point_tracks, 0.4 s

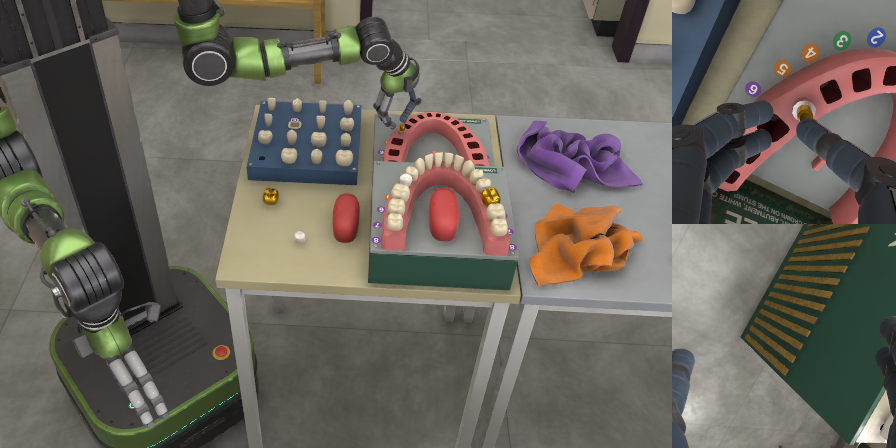R -299 263 1131, 32 89 32, 53 11 -84, 126, tips 0 -75 146, 12 74 147, -12 74 147. L 142 -246 1743, -1 70 71, 91 -29 30, 17, tips 0 18 146, 12 -16 146, -12 -16 146. Base. Camera 1153, 1 -70 -71
0: (104.0, 329.6, 1.093)
1: (122.9, 383.1, 1.192)
2: (152.8, 412.5, 1.069)
3: (0.000, -0.075, 0.146)
4: (0.012, 0.074, 0.147)
5: (-0.012, 0.074, 0.147)
10: (399.4, 73.9, 1.658)
11: (402.7, 115.6, 1.749)
12: (388.9, 119.5, 1.738)
13: (0.000, 0.018, 0.146)
14: (0.012, -0.016, 0.146)
15: (-0.012, -0.016, 0.146)
base: (0.000, 0.000, 0.000)

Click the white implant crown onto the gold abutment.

0: (104.0, 329.7, 1.093)
1: (123.0, 383.2, 1.192)
2: (152.8, 412.6, 1.069)
10: (395.8, 79.2, 1.608)
11: (403.4, 120.6, 1.702)
12: (381.3, 127.0, 1.685)
13: (0.000, 0.028, 0.146)
14: (0.012, -0.026, 0.146)
15: (-0.012, -0.027, 0.146)
